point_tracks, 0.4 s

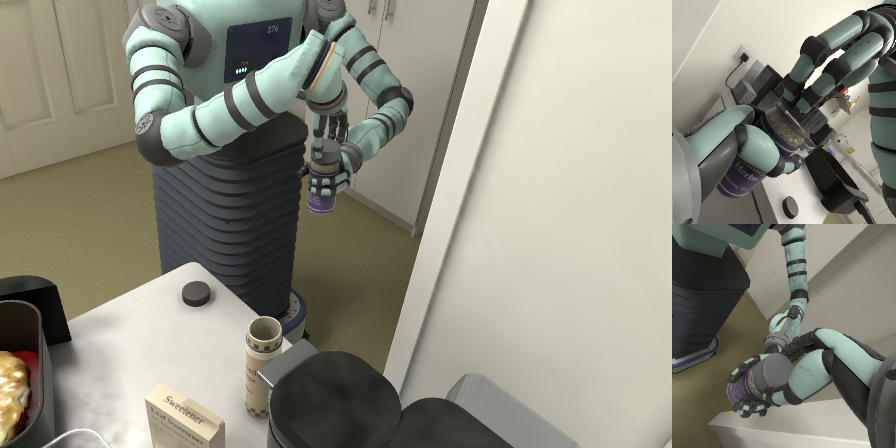R -17 -135 890, -12 79 60, 44 -50 74, 43, tips 11 9 104, 18 65 105, 4 64 105. L -49 -81 906, -84 24 -49, -53 -55 64, 23, tips 13 -21 103, 18 -56 104, 4 -58 104. Camera 1526, 12 -80 -59
0: (333.5, 79.7, 0.817)
1: (317.0, 153.0, 0.866)
2: (333.6, 139.0, 0.913)
3: (0.011, 0.009, 0.104)
4: (0.018, 0.065, 0.105)
5: (0.004, 0.064, 0.105)
10: (362.6, 165.2, 0.965)
11: (301.6, 171.5, 0.920)
12: (313.8, 183.6, 0.892)
13: (0.013, -0.021, 0.103)
14: (0.018, -0.056, 0.104)
15: (0.004, -0.058, 0.104)

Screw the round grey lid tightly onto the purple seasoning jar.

0: (333.1, 80.4, 0.818)
1: (318.8, 151.7, 0.873)
2: (331.4, 141.1, 0.908)
3: (0.013, 0.031, 0.101)
4: (0.017, 0.051, 0.103)
5: (0.004, 0.056, 0.103)
10: (362.5, 165.2, 0.965)
11: (304.1, 174.0, 0.914)
12: (311.1, 181.0, 0.898)
13: (0.014, -0.036, 0.099)
14: (0.017, -0.047, 0.102)
15: (0.004, -0.053, 0.103)
